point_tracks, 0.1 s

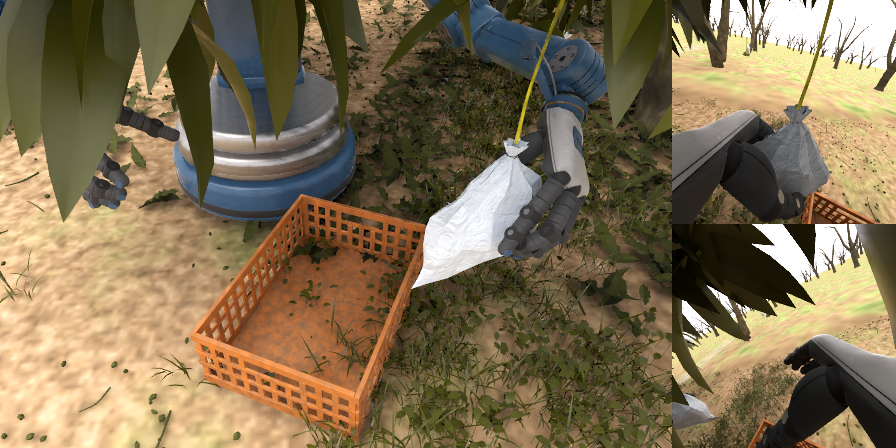R -306 -109 752, 87 48 14, -20 59 -78, 136, tips 21 -15 175, 30 148 177, 6 149 178, -18 150 173, -40 147 146. L 237 -12 726, -69 66 32, -26 -63 73, 90, tips 21 -17 177, 30 -137 180, 6 -119 178, -17 -125 173, -39 -129 154. Camera 956, -1 -76 -64
0: (73.2, 116.7, 0.735)
1: (167.3, 133.5, 0.813)
2: (116.2, 180.3, 0.691)
3: (0.021, -0.015, 0.175)
4: (0.030, 0.148, 0.177)
5: (0.006, 0.149, 0.178)
6: (-0.018, 0.150, 0.173)
7: (-0.040, 0.147, 0.146)
10: (553.1, 161.0, 0.688)
11: (471.7, 194.5, 0.766)
12: (507.3, 238.1, 0.685)
13: (0.021, -0.017, 0.177)
14: (0.030, -0.137, 0.180)
15: (0.006, -0.119, 0.178)
16: (-0.017, -0.125, 0.173)
17: (-0.039, -0.129, 0.154)

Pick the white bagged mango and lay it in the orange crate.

0: (73.1, 116.7, 0.735)
1: (167.2, 133.6, 0.813)
2: (116.1, 180.3, 0.691)
10: (553.6, 160.8, 0.687)
11: (475.2, 198.3, 0.757)
12: (503.9, 233.3, 0.693)
13: (0.022, -0.043, 0.174)
14: (0.029, -0.132, 0.181)
15: (0.006, -0.110, 0.176)
16: (-0.017, -0.128, 0.173)
17: (-0.039, -0.130, 0.154)
